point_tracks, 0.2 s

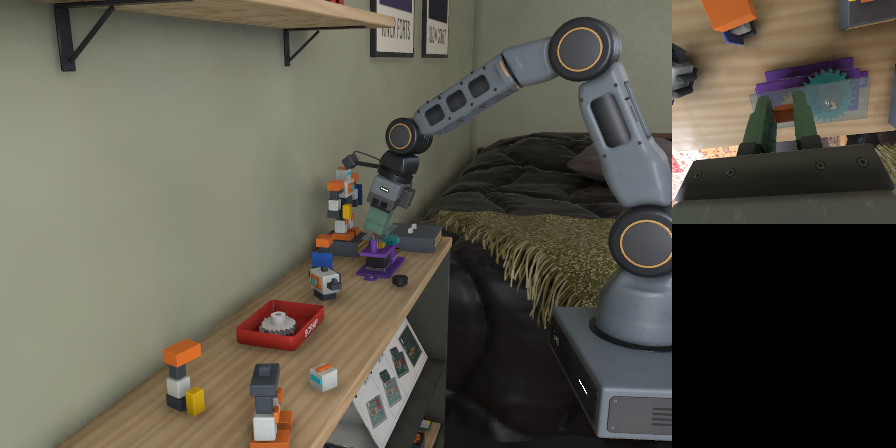R 81 0 1237, -31 89 34, 34 -23 91, 21. Camera 414, -2 -97 -25
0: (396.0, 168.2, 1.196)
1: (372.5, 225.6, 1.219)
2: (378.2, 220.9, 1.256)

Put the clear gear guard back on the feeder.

0: (395.8, 168.7, 1.197)
1: (371.6, 226.8, 1.215)
2: (378.8, 220.7, 1.262)
